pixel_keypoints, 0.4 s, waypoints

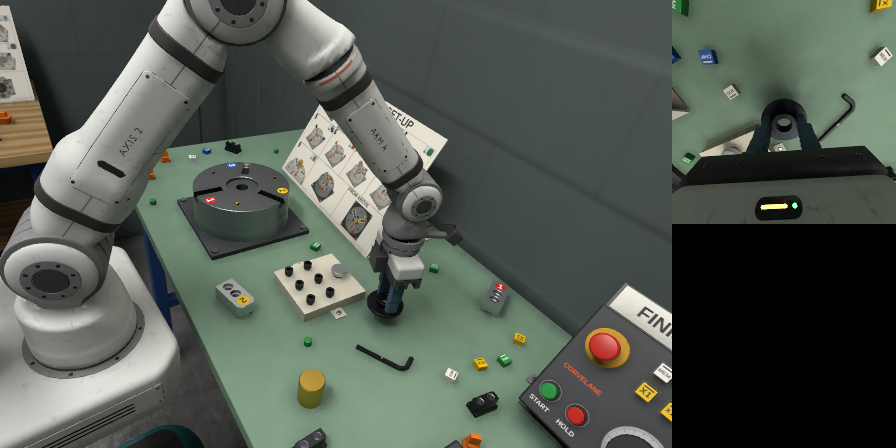R 94 134 810, -12 81 58, 22 59 -78, 35. Base. Camera 1474, 12 -81 -58

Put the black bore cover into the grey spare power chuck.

R502440557494516536496526570 B500500500
